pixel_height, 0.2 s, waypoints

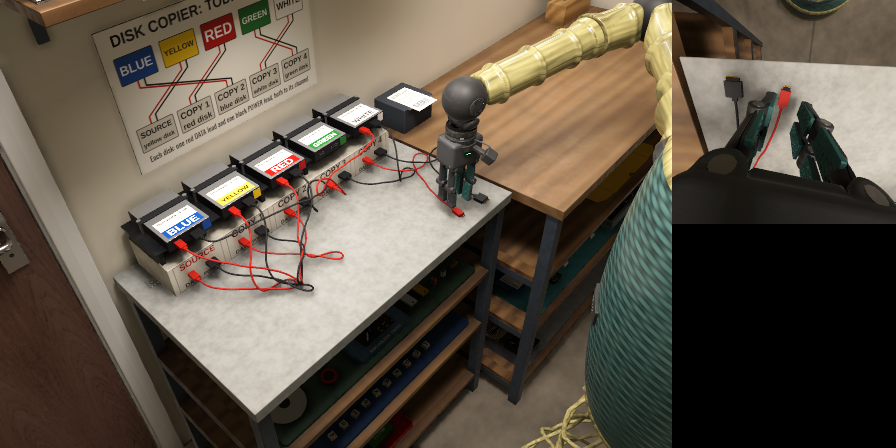R 205 805 1019, -2 100 0, -86 -1 -51, 30. Camera 861, -5 65 76, 100 7 0

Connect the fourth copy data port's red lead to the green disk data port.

R455192052500500499500
